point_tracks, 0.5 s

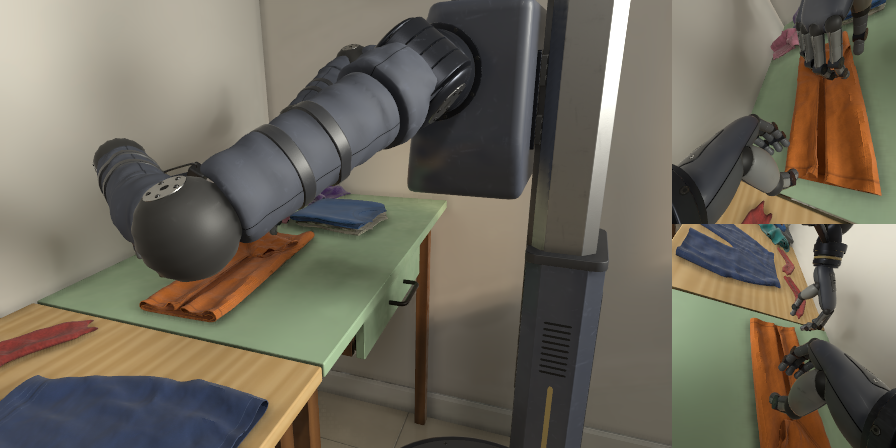R -146 15 943, 5 95 31, -82 22 -53, 36, tips 15 22 124, 21 72 125, 4 73 125, -12 73 121, -28 75 109. L -299 69 844, 5 95 31, 21 29 -93, 35, tips 15 -22 124, 21 -72 125, 4 -72 125, -12 -73 122, -28 -75 109. Base. Camera 1201, -4 -95 -31
0: (253.8, 170.0, 0.906)
1: (273.0, 227.3, 0.958)
2: (247.1, 233.9, 0.928)
3: (0.015, 0.022, 0.124)
4: (0.021, 0.072, 0.125)
5: (0.004, 0.073, 0.125)
6: (-0.012, 0.073, 0.121)
7: (-0.028, 0.075, 0.109)
10: (151.8, 195.7, 0.807)
11: (161.0, 268.4, 0.818)
12: (165.0, 256.7, 0.870)
13: (0.015, -0.022, 0.124)
14: (0.021, -0.072, 0.125)
15: (0.004, -0.072, 0.125)
16: (-0.012, -0.073, 0.122)
17: (-0.028, -0.075, 0.109)
base: (0.000, 0.000, 0.000)

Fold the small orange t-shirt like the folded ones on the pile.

0: (229.6, 193.4, 0.846)
1: (248.1, 252.3, 0.904)
2: (225.0, 262.3, 0.862)
3: (0.015, 0.021, 0.124)
10: (149.1, 206.2, 0.815)
11: (153.3, 278.4, 0.826)
12: (166.1, 265.5, 0.878)
13: (0.015, -0.021, 0.124)
